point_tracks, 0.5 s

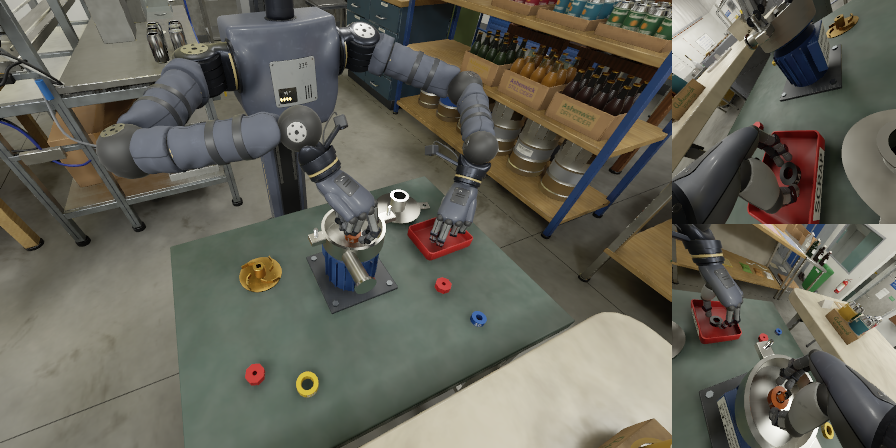R 36 12 615, -1 70 71, 85 38 -36, 32, tips 14 22 125, 24 68 126, 6 70 125, -10 43 56, -22 42 51. L 260 25 775, -1 70 71, 47 -62 62, 32, tips 15 -21 125, 24 -68 126, 6 -68 126, -10 -43 56, -22 -42 51. Camera 591, 1 -70 -71
0: (356.7, 180.9, 0.529)
1: (342.1, 224.2, 0.624)
2: (364.8, 234.2, 0.605)
3: (0.014, 0.022, 0.125)
4: (0.024, 0.068, 0.126)
5: (0.006, 0.070, 0.125)
6: (-0.010, 0.043, 0.056)
7: (-0.022, 0.042, 0.051)
10: (452.2, 196.6, 0.689)
11: (441.5, 226.5, 0.791)
12: (436.0, 240.0, 0.759)
13: (0.015, -0.021, 0.125)
14: (0.024, -0.068, 0.126)
15: (0.006, -0.068, 0.126)
16: (-0.010, -0.043, 0.056)
17: (-0.022, -0.042, 0.051)

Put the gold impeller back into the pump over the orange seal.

0: (351.8, 152.1, 0.488)
1: (333.4, 201.4, 0.587)
2: (365.2, 214.9, 0.561)
3: (0.014, 0.015, 0.125)
4: (0.024, 0.079, 0.126)
5: (0.006, 0.078, 0.125)
6: (-0.010, 0.040, 0.062)
7: (-0.021, 0.039, 0.058)
10: (460.9, 181.1, 0.668)
11: (443.6, 209.5, 0.783)
12: (438.4, 232.1, 0.722)
13: (0.015, -0.004, 0.124)
14: (0.024, -0.089, 0.125)
15: (0.006, -0.089, 0.125)
16: (-0.010, -0.040, 0.064)
17: (-0.021, -0.039, 0.056)
